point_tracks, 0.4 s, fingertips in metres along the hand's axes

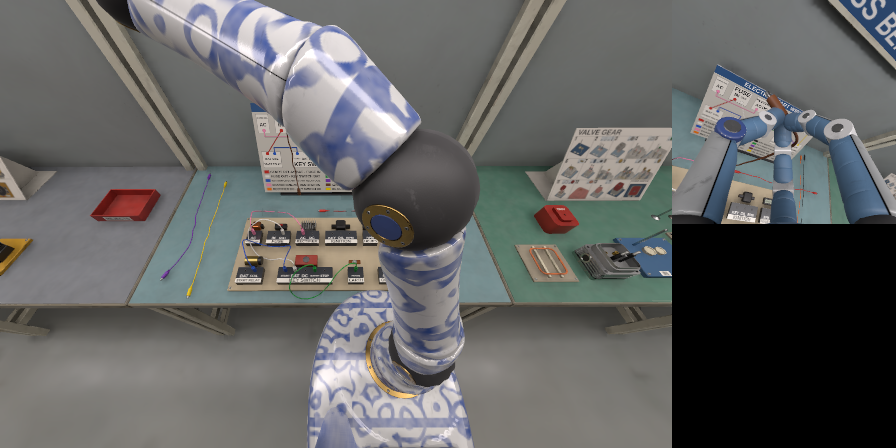R -172 -365 422, 8 -55 83, 100 -1 -10, 0, tips 0 -8 147, 3 6 143, -9 3 145. Base. Head 0 55. Camera 770, 0 -57 -82
0: (208.4, 14.4, 0.322)
1: (238.3, 29.4, 0.423)
2: (248.6, 28.4, 0.421)
3 thumb: (0.000, -0.008, 0.147)
4 index: (0.003, 0.006, 0.143)
5 middle: (-0.009, 0.003, 0.145)
base: (0.000, 0.000, 0.000)
head: (0.000, 0.960)

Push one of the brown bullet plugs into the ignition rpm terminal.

0: (212.2, 14.3, 0.323)
1: (240.9, 29.4, 0.424)
2: (251.5, 28.3, 0.422)
3 thumb: (0.000, -0.007, 0.147)
4 index: (-0.011, 0.001, 0.134)
5 middle: (0.006, 0.003, 0.138)
